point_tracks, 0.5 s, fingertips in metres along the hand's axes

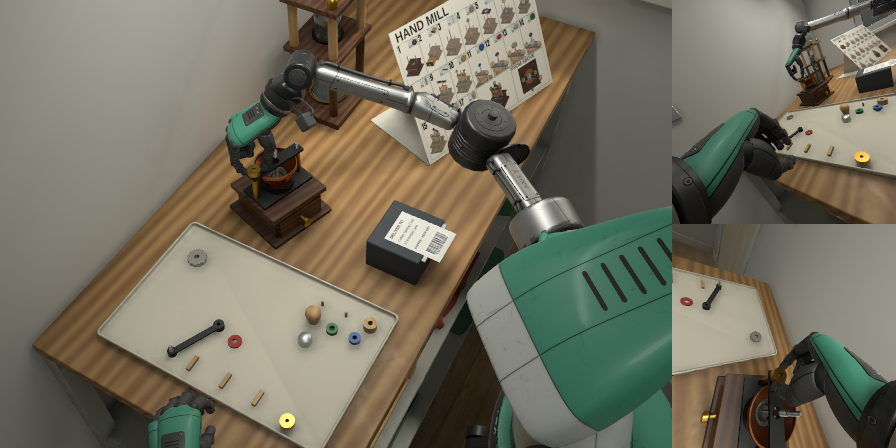R -156 -106 1355, 0 63 78, -95 23 -19, 11, tips 16 27 125, 15 63 125, 6 43 70, -9 40 63, -22 39 56. L -194 297 1092, 14 10 98, 21 97 -13, 16, tips 15 -32 124, 21 -62 125, 4 -62 125, -13 -63 122, -28 -65 109. Base. Camera 2004, -1 -63 -78
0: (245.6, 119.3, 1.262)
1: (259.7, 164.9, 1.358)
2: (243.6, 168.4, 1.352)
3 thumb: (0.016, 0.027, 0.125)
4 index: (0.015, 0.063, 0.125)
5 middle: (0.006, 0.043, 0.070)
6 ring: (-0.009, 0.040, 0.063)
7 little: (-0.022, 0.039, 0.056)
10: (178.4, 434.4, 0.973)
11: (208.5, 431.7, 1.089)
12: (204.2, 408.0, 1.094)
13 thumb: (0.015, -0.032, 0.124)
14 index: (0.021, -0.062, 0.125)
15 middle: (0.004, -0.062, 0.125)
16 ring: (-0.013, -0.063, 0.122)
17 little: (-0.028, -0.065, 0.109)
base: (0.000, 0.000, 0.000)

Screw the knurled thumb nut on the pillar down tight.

0: (245.7, 119.3, 1.261)
1: (260.2, 164.7, 1.358)
2: (243.3, 168.5, 1.351)
3 thumb: (0.001, 0.028, 0.125)
4 index: (0.029, 0.064, 0.125)
6 ring: (-0.010, 0.040, 0.062)
10: (178.4, 434.5, 0.973)
11: (208.5, 431.8, 1.089)
12: (204.1, 408.1, 1.094)
13 thumb: (0.015, -0.031, 0.124)
15 middle: (0.004, -0.063, 0.125)
17 little: (-0.028, -0.064, 0.109)
